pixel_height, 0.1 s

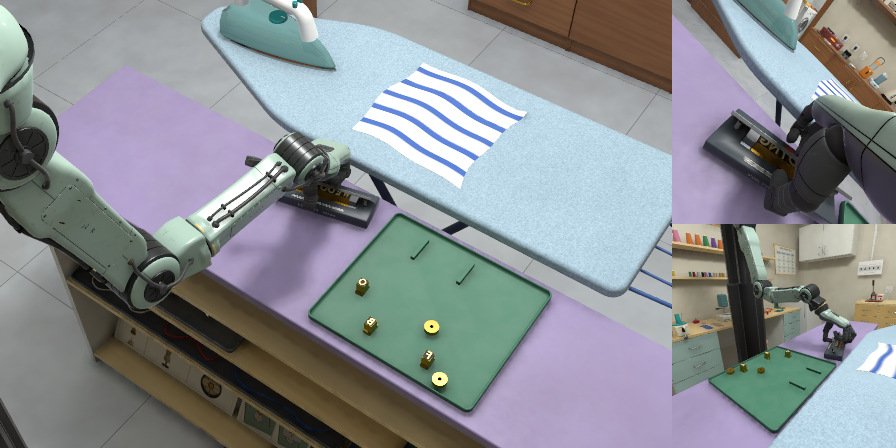R -38 1378 1255, 3 100 4, 37 -5 93, 28, tips 22 24 129, 22 89 130, 8 53 92, -13 48 80. Camera 1408, -1 76 65, 100 1 0

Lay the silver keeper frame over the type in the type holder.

R321187039500500500501t500500500i500500500m499500499r500500500
